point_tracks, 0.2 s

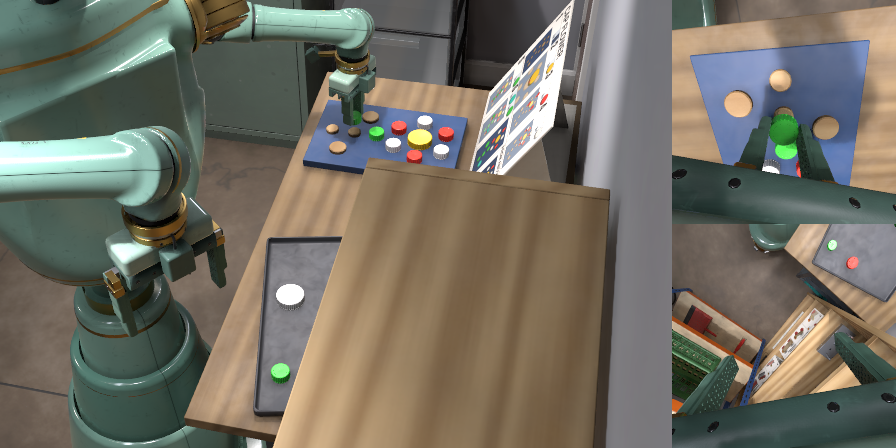R -190 89 1163, 3 71 70, 80 -44 42, 110. L 36 -229 2062, 3 72 70, 53 -60 60, 30. Base. Camera 1348, -3 -72 -70
0: (157.5, 225.9, 1.079)
1: (124.6, 325.5, 1.136)
2: (220.2, 273.1, 1.190)
10: (351.6, 65.2, 1.978)
11: (358.6, 106.6, 2.077)
12: (346.1, 119.4, 2.047)
base: (0.000, 0.000, 0.000)

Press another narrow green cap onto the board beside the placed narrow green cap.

0: (157.6, 226.1, 1.079)
1: (124.7, 325.7, 1.136)
2: (220.3, 273.3, 1.190)
10: (351.9, 67.4, 1.982)
11: (355.0, 112.4, 2.072)
12: (350.0, 117.6, 2.060)
